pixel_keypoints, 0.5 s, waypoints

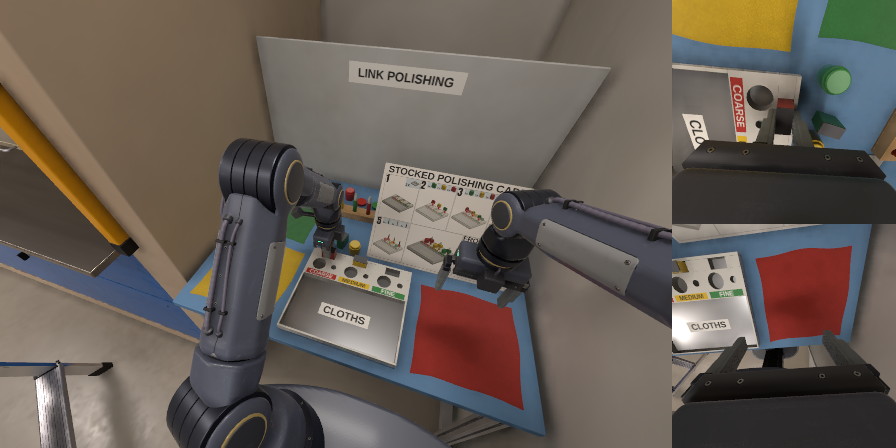R 271 138 551, 0 68 73, 95 24 -22, 110. L -22 81 834, 0 69 73, 32 -69 65, 21. Base. Camera 718, 0 -69 -73

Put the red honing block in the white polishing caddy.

R657547500 L491501507495531511490551501
